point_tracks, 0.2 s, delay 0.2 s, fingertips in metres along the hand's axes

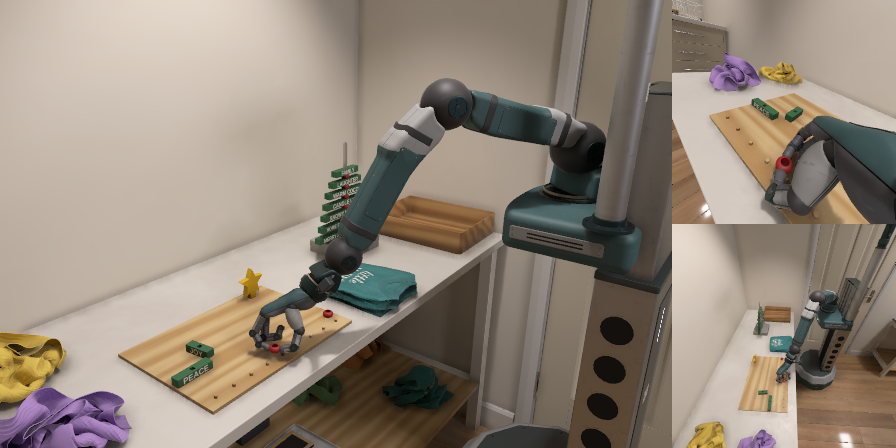R -122 256 1090, -12 98 -14, -97 -8 23, 10, tips 18 29 106, 18 63 108, 6 44 68. Base. Camera 1371, 0 -94 -33
0: (280.9, 292.0, 1.106)
1: (280.2, 354.1, 1.087)
2: (266.0, 352.0, 1.093)
3 thumb: (0.018, 0.029, 0.106)
4 index: (0.018, 0.063, 0.108)
5 middle: (0.006, 0.044, 0.068)
base: (0.000, 0.000, 0.000)

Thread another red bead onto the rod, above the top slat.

0: (286.9, 270.1, 1.130)
1: (284.9, 330.4, 1.111)
2: (272.2, 328.4, 1.119)
3 thumb: (0.018, 0.030, 0.105)
4 index: (0.018, 0.060, 0.107)
5 middle: (0.006, 0.044, 0.069)
